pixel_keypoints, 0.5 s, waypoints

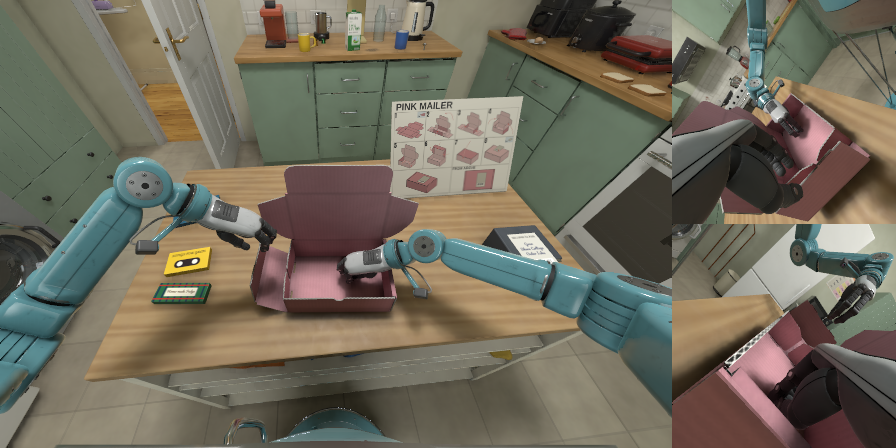R 35 137 629, -26 50 82, -96 -16 -21, 0, tips 12 44 121, 23 47 125, 3 51 125. L -172 46 521, 3 51 86, -100 3 2, 22, tips 15 -28 124, 21 -65 125, 4 -64 125. Base. Head 0 49. Camera 1379, 0 -66 -75

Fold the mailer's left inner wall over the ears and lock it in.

R530556507517582506510581506t500499500i502504501m501499499 L347498567385537558403530536t500503501i500496500m500495500 B500500500
